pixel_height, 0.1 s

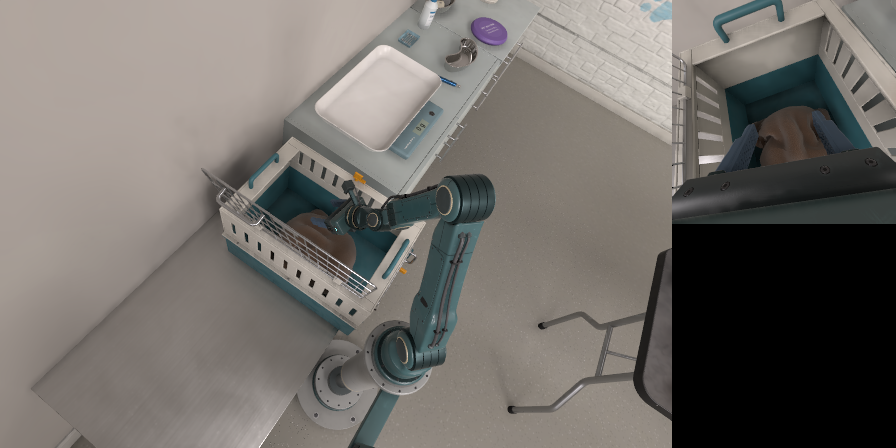R 127 903 511, -51 73 45, 66 0 75, 75. Camera 1219, 15 87 46, 98 -17 0

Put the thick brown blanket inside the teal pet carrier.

R329201377506500507500
